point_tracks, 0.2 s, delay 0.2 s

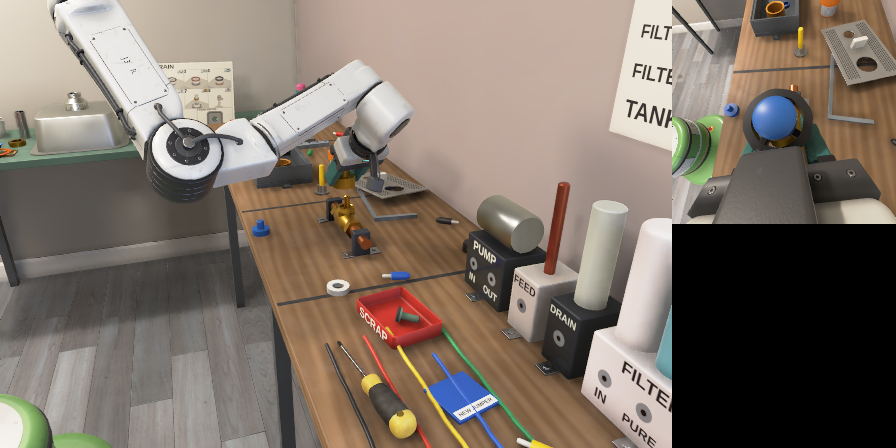R 15 -99 1086, -31 39 87, 89 -20 41, 45. Camera 497, -1 -91 -41
0: (363.1, 144.0, 0.982)
1: (327.8, 177.1, 1.073)
2: (356.3, 171.9, 1.099)

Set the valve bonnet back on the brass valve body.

0: (369.1, 149.9, 0.996)
1: (333.6, 182.8, 1.084)
2: (356.3, 177.5, 1.110)
